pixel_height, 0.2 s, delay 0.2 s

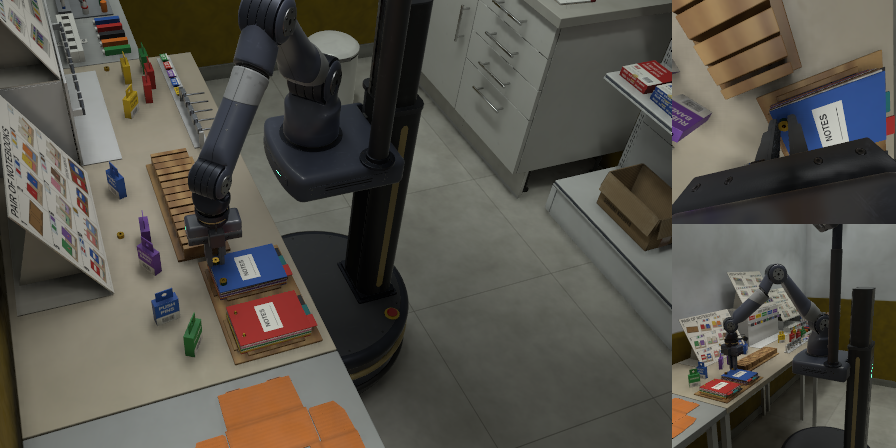R -179 1135 1092, 1 100 0, 95 -1 31, 14. Base. Camera 1182, 5 68 73, 100 -7 0

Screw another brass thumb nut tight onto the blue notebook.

R214259046500550501486 B500500500
